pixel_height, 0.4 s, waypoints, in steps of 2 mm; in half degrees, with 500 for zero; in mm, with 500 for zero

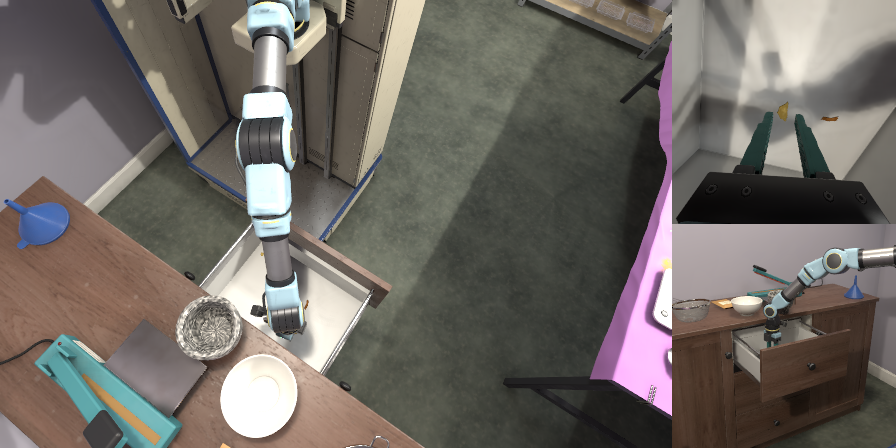R -70 1049 137, 0 100 1, 36 -1 93, 32. Camera 1665, 5 92 40, 100 -5 0

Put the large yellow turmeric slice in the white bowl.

R292328307499500500500
